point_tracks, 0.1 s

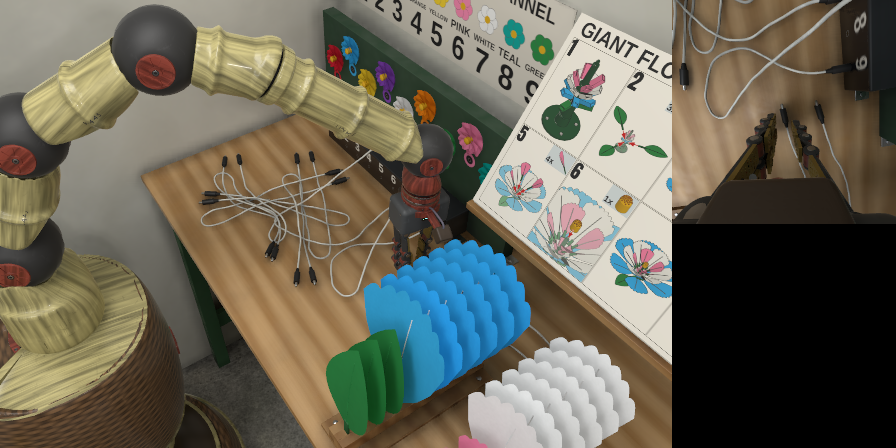R 141 74 1153, 1 67 74, 91 -31 28, 24. Camera 919, -4 -71 -71
0: (416.1, 219.0, 1.064)
1: (400.1, 266.5, 1.147)
2: (420.7, 258.7, 1.159)

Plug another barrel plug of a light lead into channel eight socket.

0: (416.6, 218.9, 1.065)
1: (400.6, 266.7, 1.147)
2: (420.7, 258.3, 1.160)
